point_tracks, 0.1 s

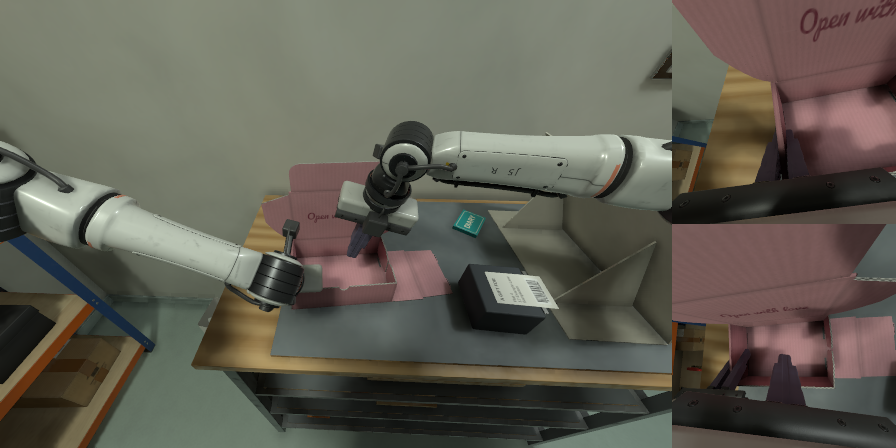R 37 56 522, -22 58 78, 96 25 8, 0. L -102 132 583, -8 22 97, 100 -1 9, 9. Base. Head 0 42. Camera 521, 0 -74 -67
0: (371.0, 215.0, 0.428)
1: (347.8, 247.9, 0.522)
2: (356.7, 250.1, 0.523)
10: (286.9, 278.1, 0.466)
11: (298.5, 278.2, 0.584)
12: (286.0, 278.5, 0.581)
base: (0.000, 0.000, 0.000)
head: (-0.001, 0.734)

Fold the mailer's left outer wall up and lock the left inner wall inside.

0: (359.6, 215.5, 0.430)
1: (335.0, 249.3, 0.519)
2: (344.0, 249.5, 0.525)
10: (288.0, 278.6, 0.469)
11: (296.7, 278.7, 0.587)
12: (286.0, 278.8, 0.584)
